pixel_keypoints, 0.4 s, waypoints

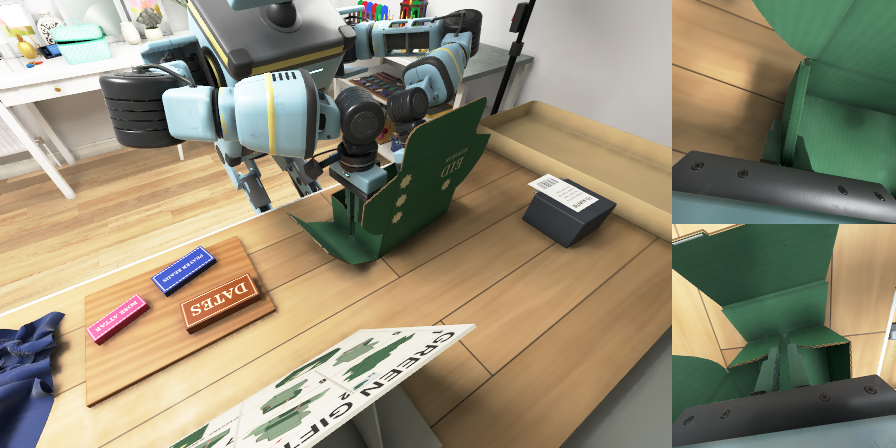R 41 -22 629, 3 72 69, -61 -54 58, 12. L 224 -80 758, 31 88 35, -78 45 -43, 9. Base. Camera 503, -2 -72 -69

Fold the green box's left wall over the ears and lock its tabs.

R521414506525495503514480508 L577391518585462518591457513 B500500500
